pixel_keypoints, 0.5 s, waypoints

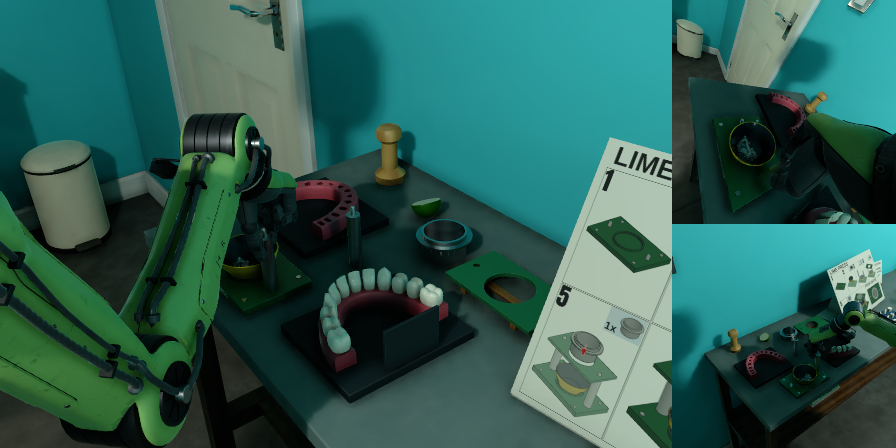R -93 25 953, 8 85 52, 30 -52 80, 13, tips 16 27 124, 16 64 125, 7 44 70, -10 41 61. Base. Camera 589, -7 -86 -51

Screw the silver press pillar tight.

R419407500428532505434520495t491515500i510486498m500500500r500500500 B500500500
